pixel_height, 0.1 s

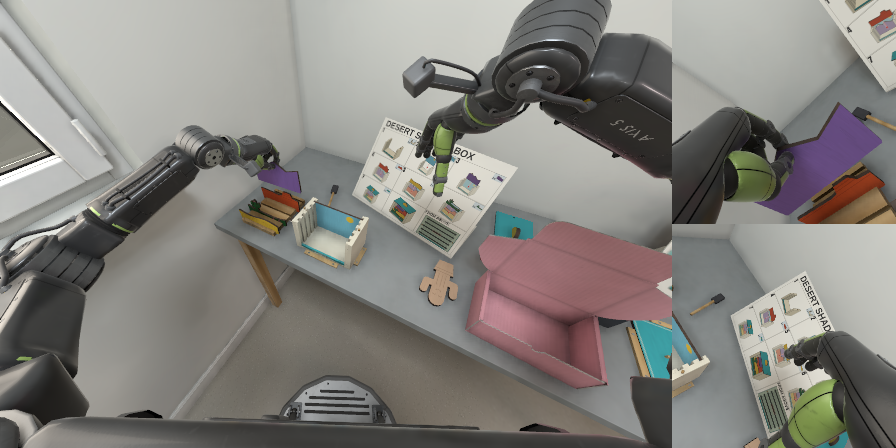R 173 242 351, 0 100 0, 3 0 100, 96, tips 15 -12 123, 21 106 124, 4 106 125, -13 107 122, -28 104 102. L -195 380 551, 3 93 36, -49 33 -81, 0, tips 23 -59 116, 21 -74 127, 6 -44 74, -10 -40 67, -21 -39 60. Base. Head 2 48. Camera 597, 0 75 66, 100 0 0

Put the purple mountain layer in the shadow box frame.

R429168355500500500500 L283173218500501501500t500496498i499505499m500500501r500500500l500500500 B500500500
